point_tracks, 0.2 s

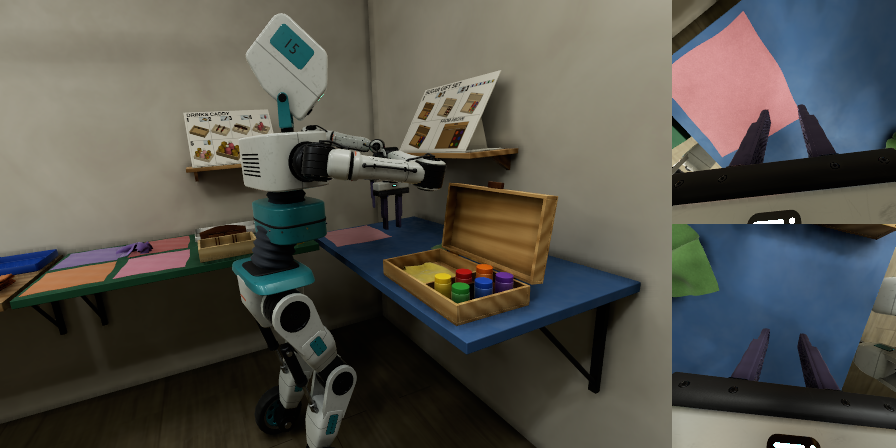R 213 4 1311, 7 97 23, -92 15 -36, 44. L 200 -89 1569, 7 97 23, 100 -7 -2, 43. Base. Camera 1234, -8 -97 -23
0: (390.2, 192.6, 1.283)
1: (398.5, 222.7, 1.322)
2: (383.8, 225.2, 1.299)
10: (377.8, 176.9, 1.541)
11: (385.9, 202.8, 1.568)
12: (372.1, 203.8, 1.570)
base: (0.000, 0.000, 0.000)

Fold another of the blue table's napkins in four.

0: (389.0, 192.9, 1.300)
1: (397.8, 222.8, 1.335)
2: (382.2, 224.8, 1.321)
10: (377.8, 176.9, 1.541)
11: (385.9, 202.8, 1.568)
12: (372.0, 203.8, 1.570)
